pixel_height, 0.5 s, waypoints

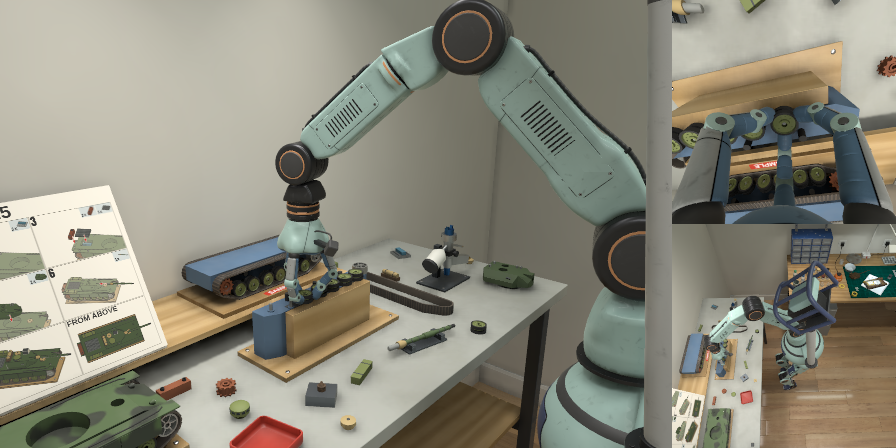R -60 416 940, 0 100 -1, -100 0 -10, 23, tips 0 -20 144, 18 10 143, -16 10 144. Base. Camera 530, 0 28 96, 100 0 0

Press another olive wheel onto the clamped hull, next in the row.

R304292117500500499501t500531480i461478467m538478467 B500500500
